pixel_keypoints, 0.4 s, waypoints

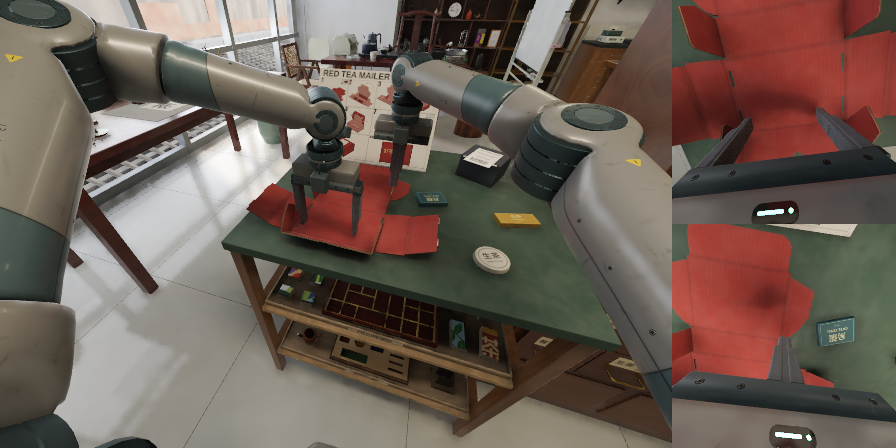R 160 -121 702, 0 76 65, 95 21 -24, 0. L -18 -1 611, 2 72 69, 95 21 -24, 118. Base. Head 13 41. Camera 432, 0 -76 -65

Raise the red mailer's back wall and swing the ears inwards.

R562382516552442514559444514 L490444522 B500500500 E500500
